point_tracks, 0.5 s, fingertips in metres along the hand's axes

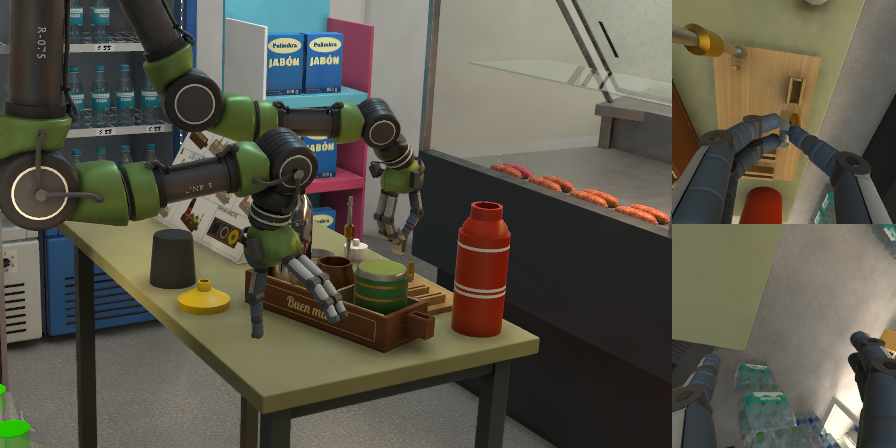R -59 139 1491, 30 95 4, 80 -23 -56, 126, tips 0 -75 146, 12 74 147, -12 74 147. L 122 20 1984, -4 96 28, 80 -14 59, 5, tips 0 11 145, 12 -11 146, -12 -10 146. Base. Camera 666, 5 -96 -28
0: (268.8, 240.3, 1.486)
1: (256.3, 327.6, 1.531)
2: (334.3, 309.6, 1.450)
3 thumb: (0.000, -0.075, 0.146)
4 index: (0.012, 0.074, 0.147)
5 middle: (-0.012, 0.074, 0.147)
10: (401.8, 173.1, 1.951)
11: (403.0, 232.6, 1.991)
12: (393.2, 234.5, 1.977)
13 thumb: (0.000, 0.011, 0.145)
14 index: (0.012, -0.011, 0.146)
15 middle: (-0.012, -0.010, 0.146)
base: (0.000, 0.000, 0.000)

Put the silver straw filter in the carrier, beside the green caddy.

0: (269.0, 240.5, 1.485)
1: (256.5, 327.8, 1.531)
2: (334.5, 309.9, 1.450)
10: (418.9, 173.6, 1.815)
11: (418.7, 237.6, 1.854)
12: (411.1, 239.5, 1.841)
13 thumb: (0.000, 0.003, 0.142)
14 index: (0.012, -0.005, 0.144)
15 middle: (-0.012, -0.003, 0.144)
